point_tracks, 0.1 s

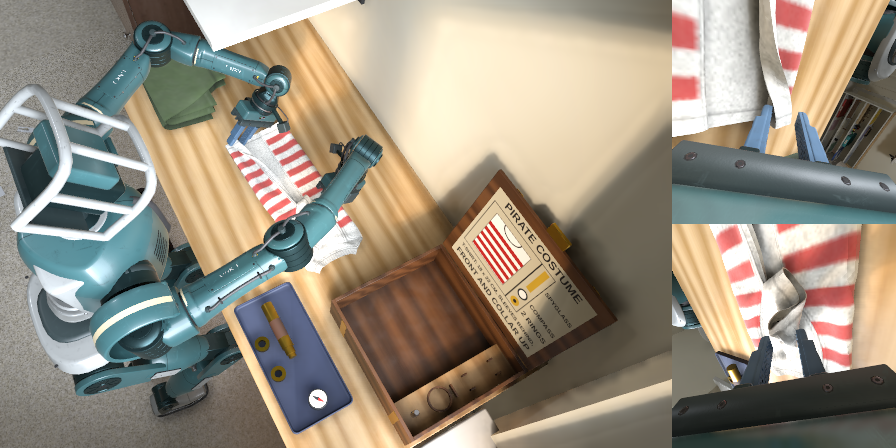R -34 -36 1385, -49 61 62, 68 -17 71, 30. L -262 -221 1477, -58 63 52, -61 8 -79, 30. Base. Camera 1284, 5 -44 -90
0: (345.6, 176.6, 1.311)
1: (314.2, 210.3, 1.367)
2: (328.4, 207.2, 1.403)
10: (259.2, 106.3, 1.414)
11: (229.1, 139.4, 1.457)
12: (243.1, 140.0, 1.496)
base: (0.000, 0.000, 0.000)

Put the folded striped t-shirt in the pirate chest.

0: (345.9, 176.2, 1.311)
1: (314.5, 209.9, 1.367)
2: (328.7, 206.8, 1.403)
10: (259.7, 106.0, 1.414)
11: (229.5, 139.1, 1.457)
12: (243.6, 139.8, 1.496)
